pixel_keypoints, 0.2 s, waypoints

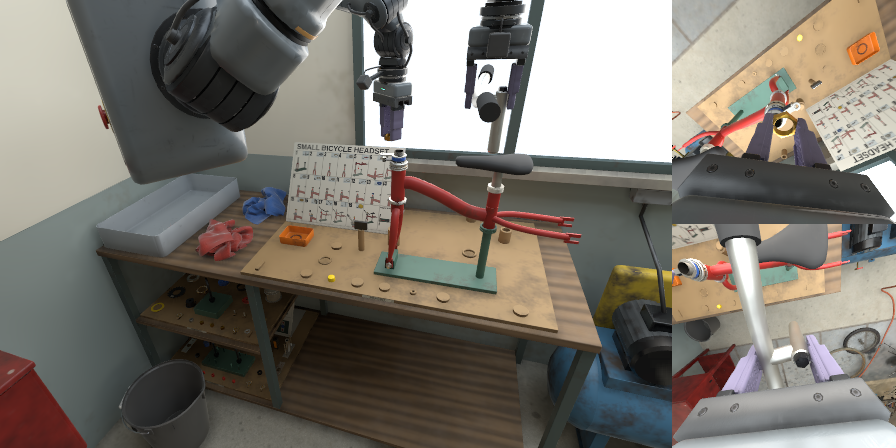R 282 -226 673, 6 86 50, 94 11 -31, 61. L 137 -227 912, 5 86 50, -45 -43 78, 31. Base. Camera 698, -6 -86 -50

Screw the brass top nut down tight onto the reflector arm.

R663204500631313498672315503 L564302511560376497564378524 B500500500
